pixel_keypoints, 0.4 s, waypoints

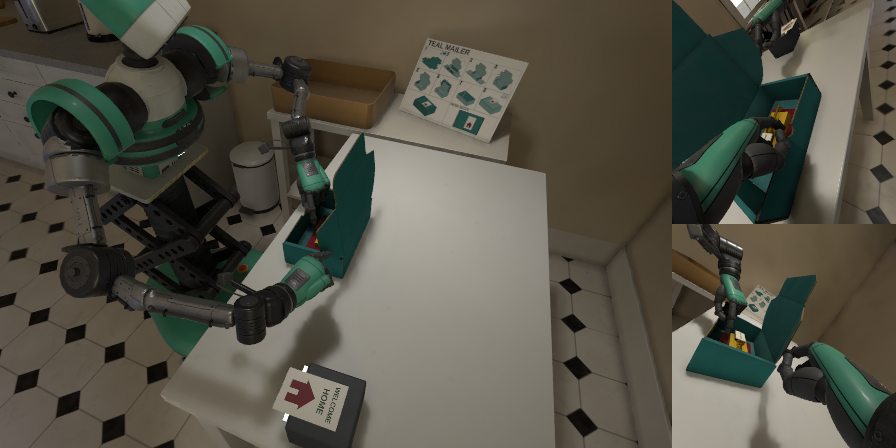R -42 119 787, 28 28 92, 56 -83 8, 0, tips 33 78 94, 26 106 124, 5 40 64, -10 38 59, -22 37 55. L -73 -47 1021, 1 73 68, -42 -62 66, 0, tips 33 -78 94, 29 -110 121, 5 -40 64, -10 -37 59, -22 -38 55. Base. Camera 1476, 1 -72 -69

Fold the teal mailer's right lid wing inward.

R448532559474559540479549538t500500500i504505495m500500500r500501500l500500500 L471425504472473505475479505t500506507i500500500m500500500r500500500l500500500
